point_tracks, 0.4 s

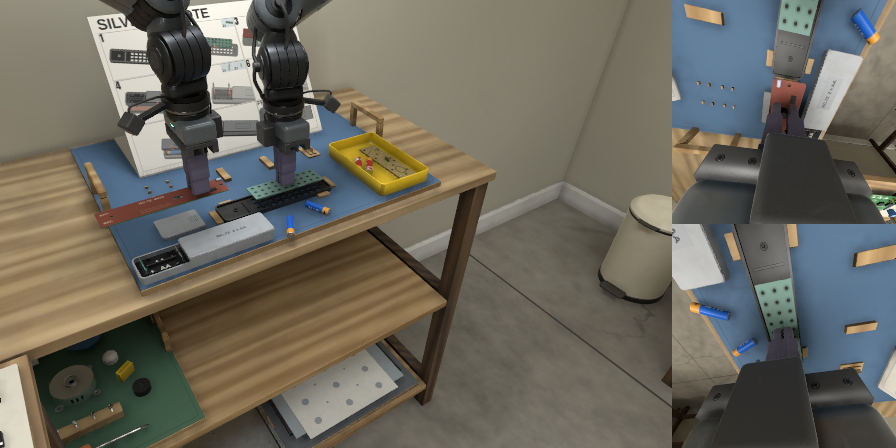R -93 -87 909, -4 80 60, -56 -52 65, 3. L -225 -67 806, -4 80 60, 56 51 -65, 11. Base. Camera 530, 4 -80 -60
0: (282.9, 115.1, 0.837)
1: (287.4, 178.5, 0.902)
2: (281.4, 173.0, 0.916)
10: (187.1, 113.5, 0.734)
11: (200.9, 186.5, 0.795)
12: (193.8, 177.9, 0.816)
base: (0.000, 0.000, 0.000)

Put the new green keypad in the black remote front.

0: (284.3, 121.7, 0.842)
1: (288.4, 184.0, 0.907)
2: (283.1, 179.1, 0.921)
10: (187.2, 113.4, 0.734)
11: (200.6, 186.1, 0.796)
12: (194.1, 178.2, 0.815)
